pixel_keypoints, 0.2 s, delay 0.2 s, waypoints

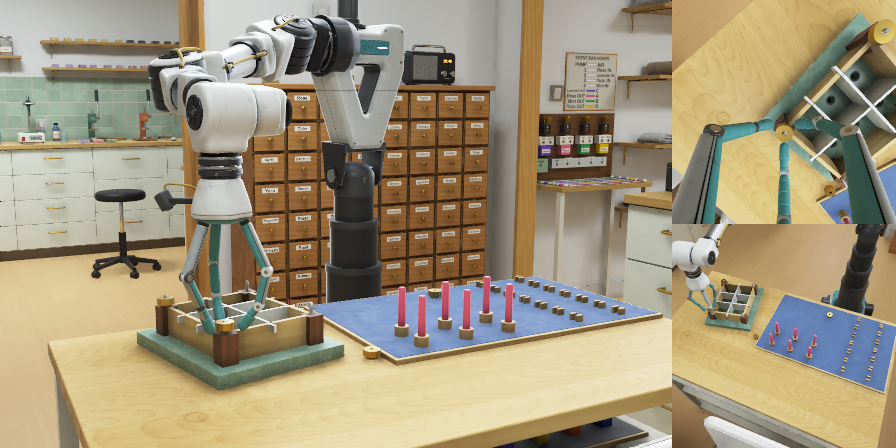R -156 137 1061, 0 99 16, 63 -13 77, 37, tips 0 -25 200, 22 12 199, -22 13 199. Base. Camera 1145, 0 -99 -16

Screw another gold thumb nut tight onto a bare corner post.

R386518500390652497387636503t500500500i499500500m501500500 B500500500
